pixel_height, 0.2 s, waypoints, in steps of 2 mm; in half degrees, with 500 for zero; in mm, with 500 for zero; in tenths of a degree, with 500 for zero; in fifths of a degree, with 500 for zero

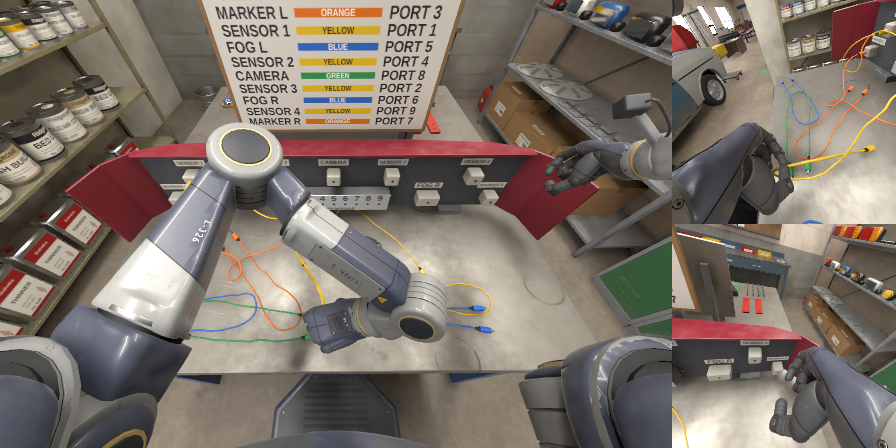R 434 334 371, -33 93 19, 49 0 87, 16, tips 17 25 106, 17 68 107, 7 44 74, -10 40 66, -21 39 59. L -25 502 154, -12 93 35, 95 0 32, 0, tips 18 -39 107, 20 -50 108, 7 -45 63, -10 -44 56, -22 -42 51. Base. Head 0 52. Camera 1435, 0 79 61, 100 0 0

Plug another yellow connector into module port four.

R543181550500500500499i500500500m500500500r500500500l500500499 L323312467t501490495i502510493m500500499r500500500l500500499 B500500500 E499500
